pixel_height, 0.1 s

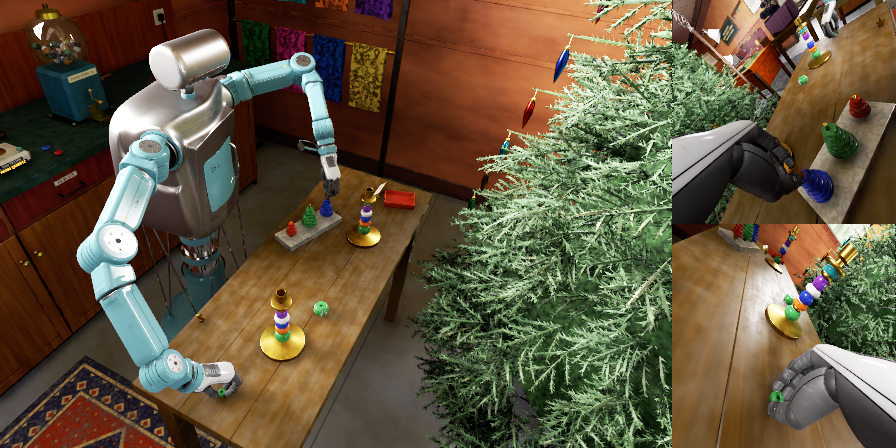R -223 996 527, 0 100 0, 88 1 48, 11, tips 16 33 124, 24 59 125, 6 59 124. L 28 882 1227, 0 100 1, -43 -1 90, 5, tips 21 -35 124, 23 -60 126, 6 -51 122. Base. Camera 1010, 4 64 77, 100 -6 0

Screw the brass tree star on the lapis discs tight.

R221391013500500500489t501508498i500495499m500498499 L328192128500525500495t492484494i499511496m500500500 B500500500
